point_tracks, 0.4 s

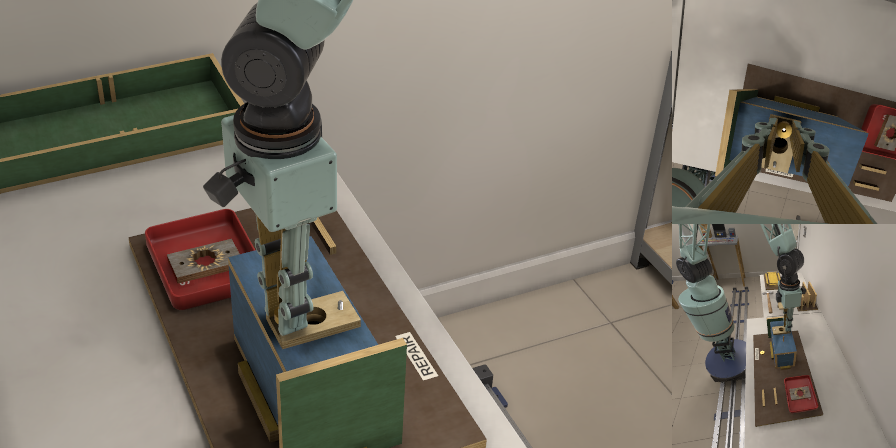R -59 95 1310, 1 78 62, -47 -55 69, 24. Camera 1094, 0 -78 -62
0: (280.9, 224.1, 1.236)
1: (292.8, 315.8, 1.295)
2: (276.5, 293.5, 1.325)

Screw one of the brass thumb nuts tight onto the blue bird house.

0: (279.6, 225.2, 1.236)
1: (282.5, 321.8, 1.289)
2: (284.4, 290.0, 1.332)
